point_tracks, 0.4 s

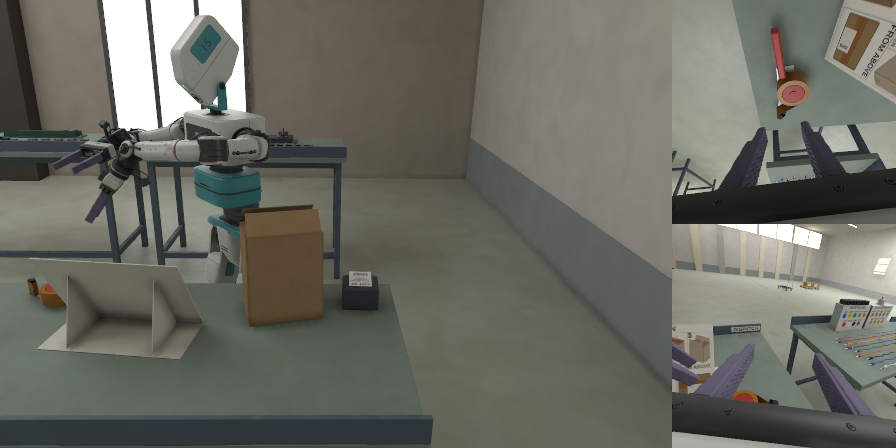R -935 -196 1814, -45 52 -73, -89 -17 43, 88. L -792 -28 1708, -58 79 21, 13 34 -93, 52. Base. Camera 1592, 1 -94 -34
0: (92.6, 152.1, 1.902)
1: (75.9, 168.4, 1.791)
2: (55.0, 164.6, 1.837)
10: (110.2, 184.9, 1.683)
11: (88.8, 218.1, 1.674)
12: (95.5, 210.9, 1.741)
base: (0.000, 0.000, 0.000)

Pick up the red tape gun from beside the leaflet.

0: (92.6, 152.1, 1.902)
1: (75.9, 168.4, 1.791)
2: (55.0, 164.7, 1.838)
10: (117.0, 217.1, 1.716)
11: (95.9, 249.7, 1.707)
12: (102.2, 241.5, 1.774)
